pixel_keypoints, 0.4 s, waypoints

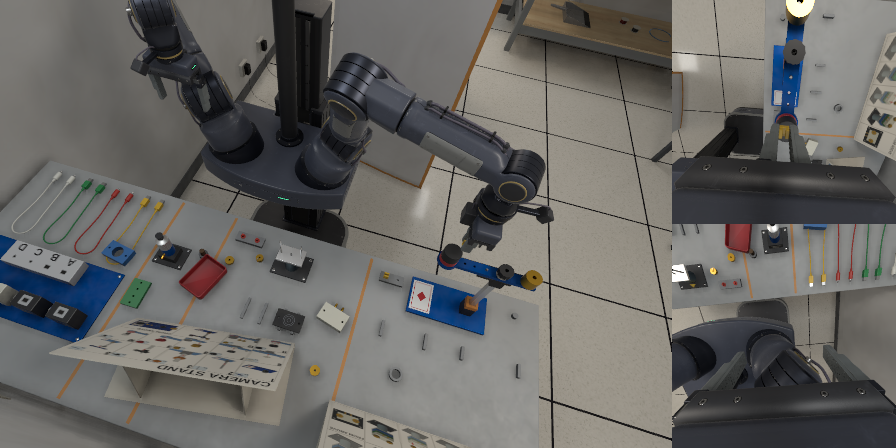R -379 -311 928, -7 53 84, -95 -29 10, 110. L 283 41 799, -7 53 84, -30 80 -53, 14. Base. Camera 1002, 7 -53 -85

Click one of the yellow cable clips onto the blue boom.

R333248500372323500325303500 L663492505638545506639530502 B500500500
